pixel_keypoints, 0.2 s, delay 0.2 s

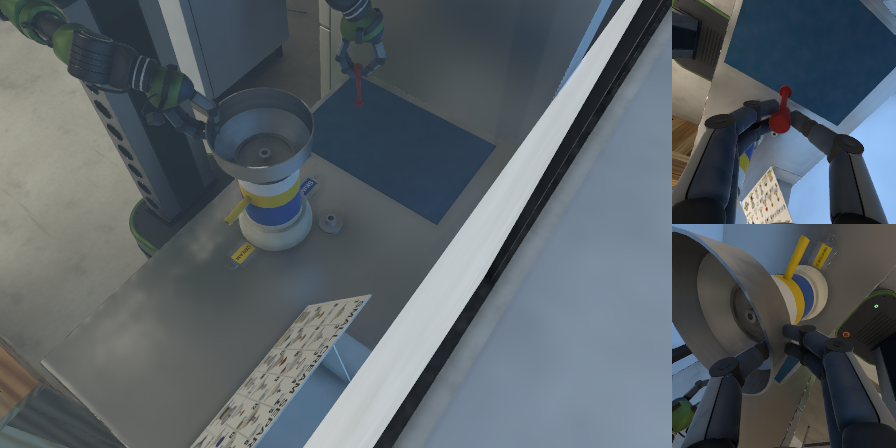R -249 -188 1003, 48 51 71, -87 20 44, 0, tips 0 -10 144, 12 6 146, -12 6 146. L 53 -345 1134, -1 53 85, 98 17 -10, 10, tips 0 13 144, 12 -13 146, -12 -14 146. Base. Camera 1844, 1 -53 -85

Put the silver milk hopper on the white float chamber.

R333300509379360509371365509t500504498i500498499m500498499 L525200500527271500518268500t500473485i500527485m500528485 B500500500
